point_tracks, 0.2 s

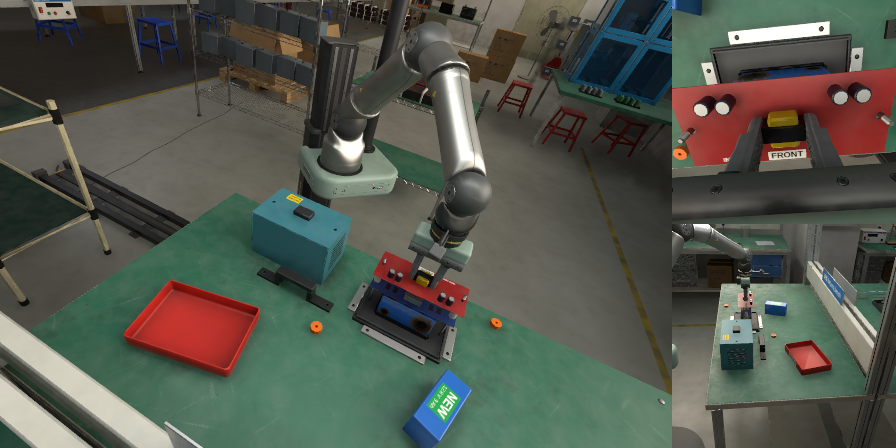R 192 117 710, -17 76 63, -88 -40 24, 37. Base. Camera 662, 17 -76 -63
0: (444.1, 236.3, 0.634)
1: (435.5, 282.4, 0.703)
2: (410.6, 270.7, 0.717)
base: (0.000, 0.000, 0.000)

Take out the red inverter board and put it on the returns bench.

0: (447.0, 230.5, 0.625)
1: (429.7, 274.0, 0.698)
2: (420.9, 269.9, 0.703)
